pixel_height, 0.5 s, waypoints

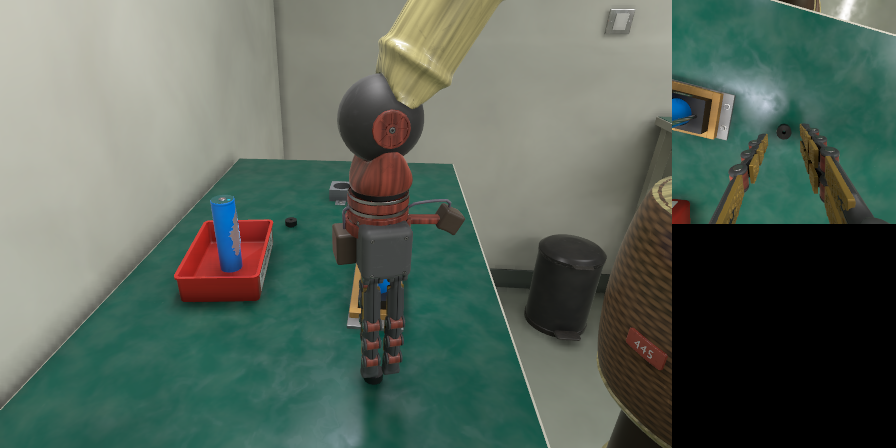R 42 383 431, 0 100 0, 17 0 -98, 47. Base. Camera 444, -1 45 89, 100 1 0

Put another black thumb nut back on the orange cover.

R372363027500500500494 B500500500
